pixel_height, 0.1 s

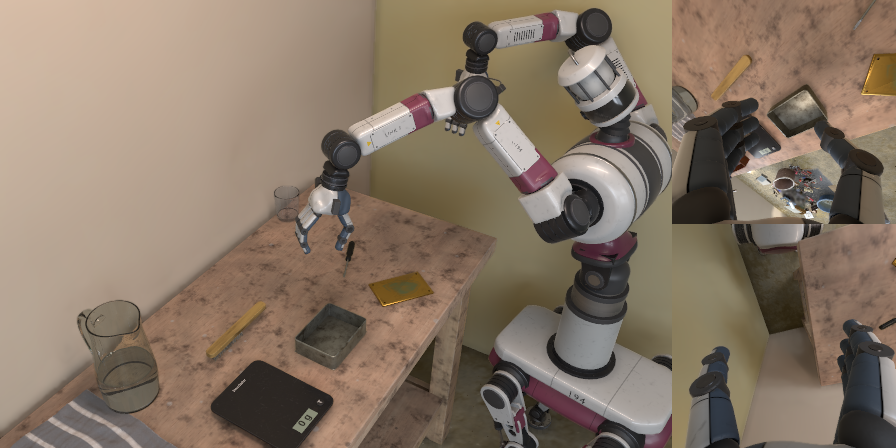R 375 840 1698, 0 100 0, -67 0 -74, 126, tips 0 -75 145, 23 74 147, 0 74 147, -23 74 147. L -37 926 1231, -20 97 -17, 95 23 23, 65, tips 0 46 145, 23 -37 147, 0 -37 147, -23 -37 147. Camera 1144, 0 58 82, 100 0 0

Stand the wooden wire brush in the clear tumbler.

R469118304500500500500 L302258187494516506496t500500499i500502500m500502500r500502500
